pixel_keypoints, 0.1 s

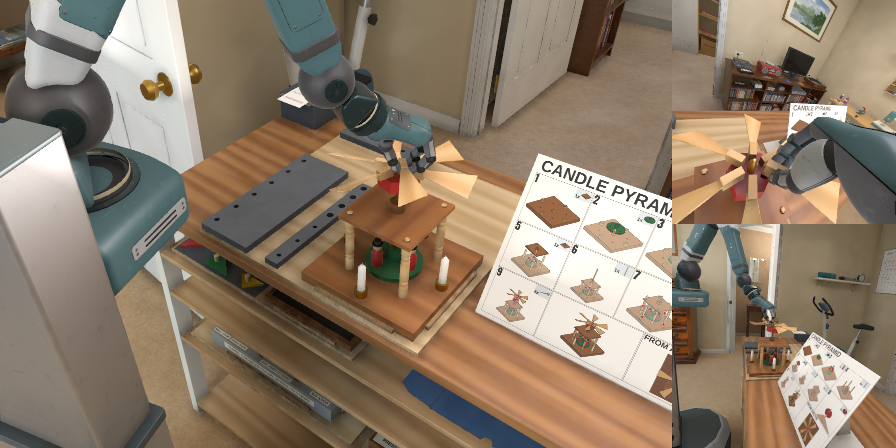R 109 -96 1015, 4 55 83, 100 -5 -2, 7, tips 15 36 125, 24 58 126, 6 59 125. Base. Camera 843, -1 -78 -63

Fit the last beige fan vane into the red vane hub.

R570333500560410500572409500t502512496i499494498m500495498 B500500500
